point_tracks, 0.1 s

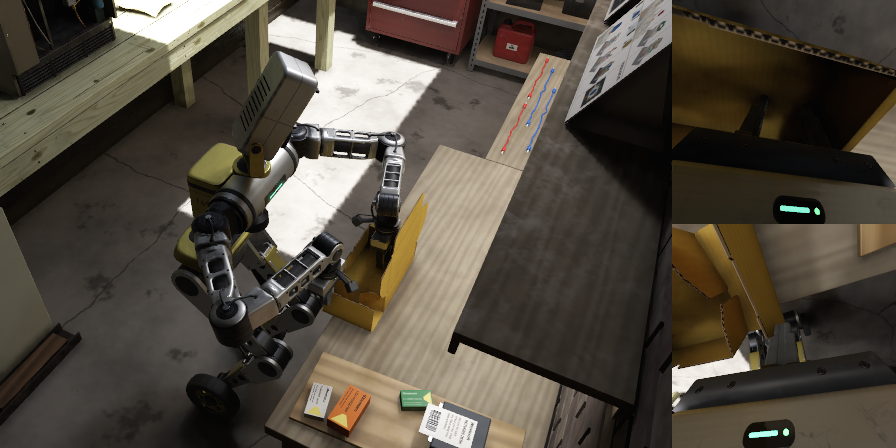R -26 198 1639, -3 68 73, -51 62 -60, 0. L 139 101 1822, -1 73 68, 44 -61 66, 44. Base. Camera 1347, 5 -72 -70
0: (325.9, 270.0, 1.551)
1: (327.2, 295.9, 1.645)
2: (323.2, 301.2, 1.633)
10: (385.1, 227.5, 1.740)
11: (386.9, 250.5, 1.843)
12: (378.2, 264.7, 1.800)
base: (0.000, 0.000, 0.000)

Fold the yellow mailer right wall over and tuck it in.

0: (323.7, 277.7, 1.563)
1: (330.2, 295.3, 1.668)
2: (326.4, 301.3, 1.660)
10: (384.9, 229.8, 1.746)
11: (386.6, 252.6, 1.849)
12: (377.9, 266.8, 1.807)
